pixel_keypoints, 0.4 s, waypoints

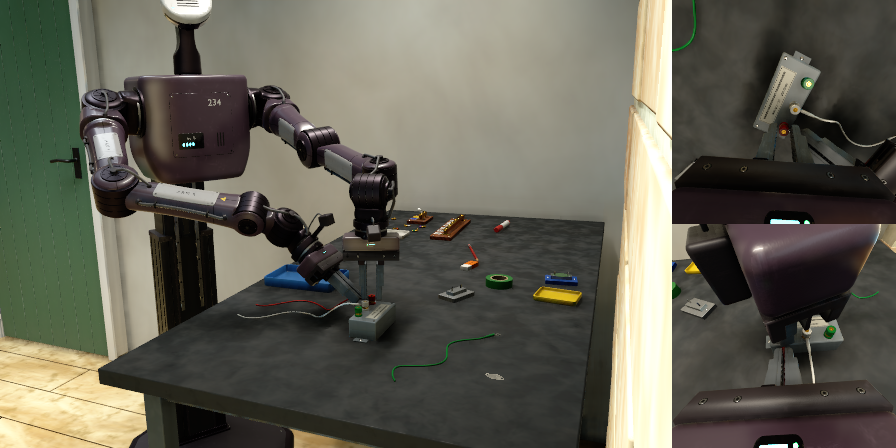R 39 148 1258, 72 68 -18, -41 20 -89, 3. L 72 139 1240, 3 98 22, -100 1 9, 19. Base. Camera 462, -3 -98 -21

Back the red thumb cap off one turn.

R476546501519604498516607502 L534515500530601499539601501 B500500500
